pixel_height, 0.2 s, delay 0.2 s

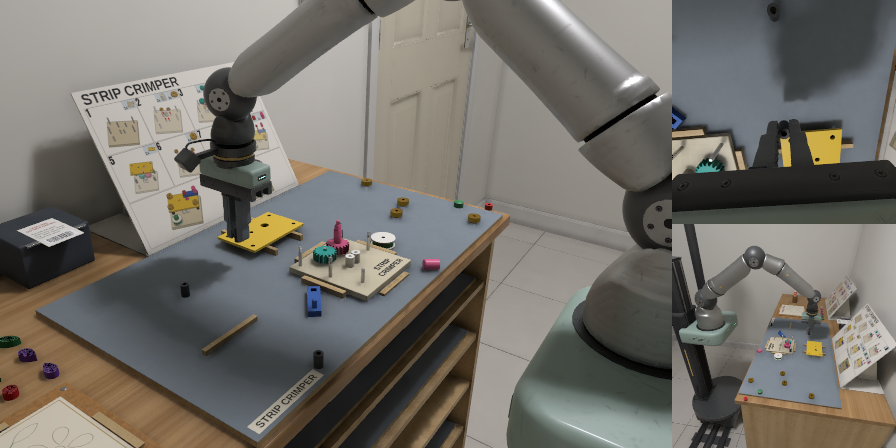R -154 415 848, -1 100 0, -82 -1 57, 11. Base. Camera 486, 1 43 90, 100 -1 0

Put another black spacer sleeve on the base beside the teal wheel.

R287226088499500499489
